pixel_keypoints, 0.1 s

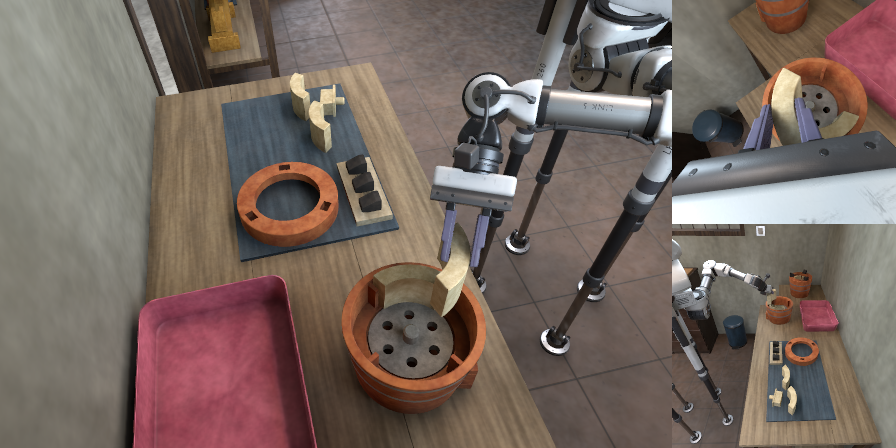R 178 45 701, -16 99 4, -97 -17 19, 30. Base. Camera 834, -5 -65 -76

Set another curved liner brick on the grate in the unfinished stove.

R638445473641574475626574464
